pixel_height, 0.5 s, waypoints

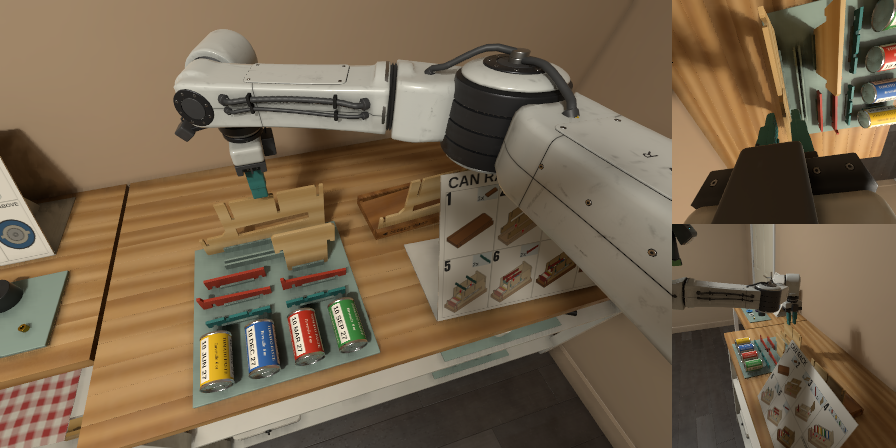R -149 413 418, 0 100 1, 26 0 -97, 22. Base. Camera 605, 0 79 62, 100 0 0

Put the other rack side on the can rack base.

R262199152500499501500 B500500500
